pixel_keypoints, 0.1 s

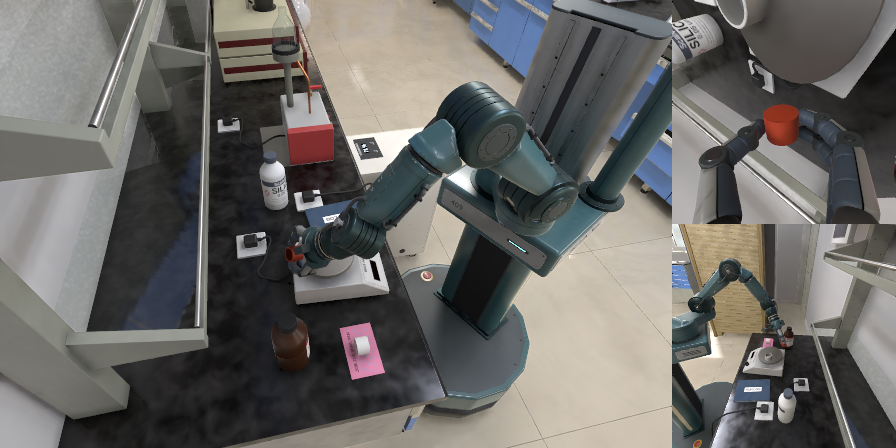R -83 62 791, -52 21 83, 21 97 -11, 28, tips 0 -23 122, 10 19 123, -10 19 123. Camera 765, 1 -68 -73

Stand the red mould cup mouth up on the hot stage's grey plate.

R495534507464525505463555503t500502500i500498499m500498500
